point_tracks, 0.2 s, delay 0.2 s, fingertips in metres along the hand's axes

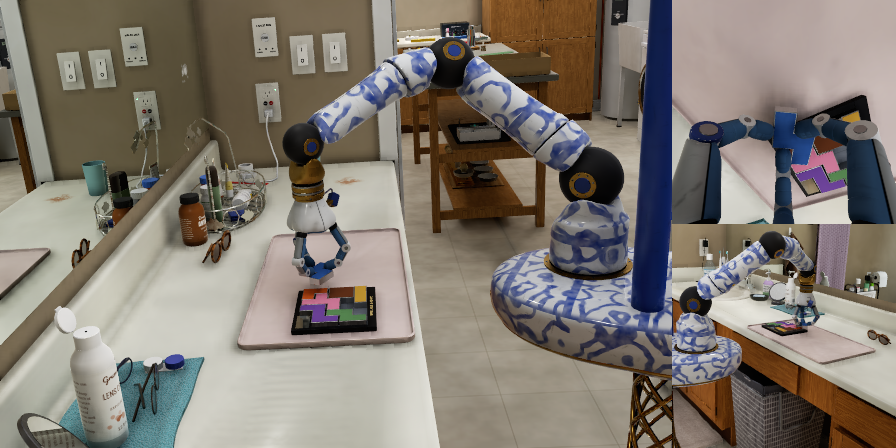R -37 90 1409, 9 93 35, 53 25 -81, 27, tips 0 -21 132, 20 10 133, -19 10 132. Base. Camera 591, -7 -94 -33
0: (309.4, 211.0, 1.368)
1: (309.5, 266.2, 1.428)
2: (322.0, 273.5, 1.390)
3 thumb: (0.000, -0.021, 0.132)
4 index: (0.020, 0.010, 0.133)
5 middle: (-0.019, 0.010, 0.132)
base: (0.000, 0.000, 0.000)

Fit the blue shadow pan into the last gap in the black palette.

0: (333.9, 228.3, 1.286)
1: (332.2, 288.6, 1.337)
2: (347.0, 291.6, 1.320)
3 thumb: (0.000, -0.018, 0.130)
4 index: (0.011, 0.006, 0.128)
5 middle: (-0.011, 0.008, 0.128)
